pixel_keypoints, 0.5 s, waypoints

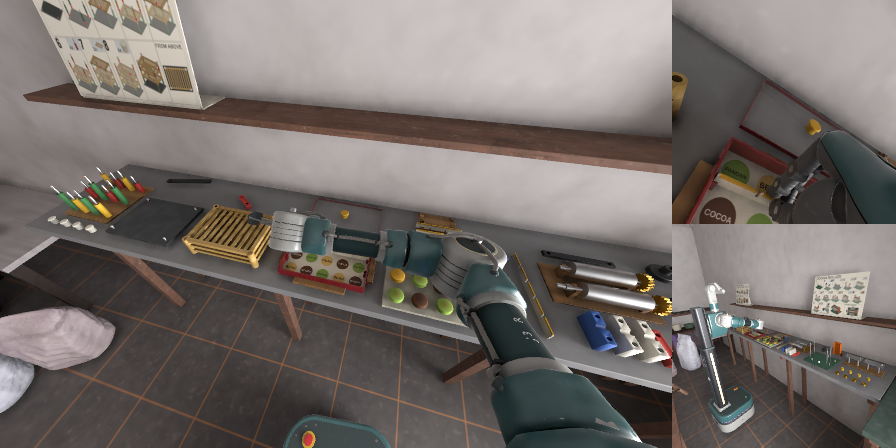R -64 58 647, -1 63 78, 38 -72 59, 0, tips 15 39 124, 23 50 126, 6 53 124, -10 43 56, -22 42 51. Base. Head 9 46. Camera 542, 0 -70 -72

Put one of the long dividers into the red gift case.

R473493514475537512478529512t503512496i500499499m500496498r500499500l500500500
